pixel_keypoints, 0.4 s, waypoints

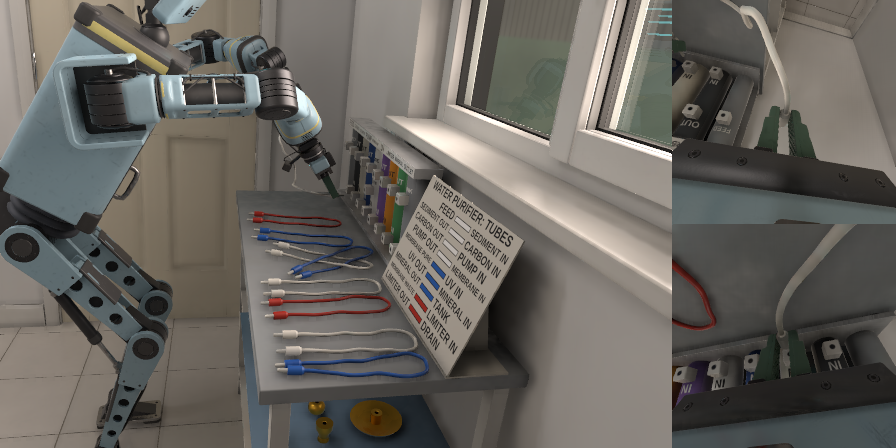R -8 -92 1599, 43 81 40, -21 -34 92, 13. L -109 -329 1753, 43 81 41, -20 -35 91, 13. Base. Camera 524, 8 -93 -35

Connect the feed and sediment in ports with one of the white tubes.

R482400501501453506498450498 L448296500465345497466347503
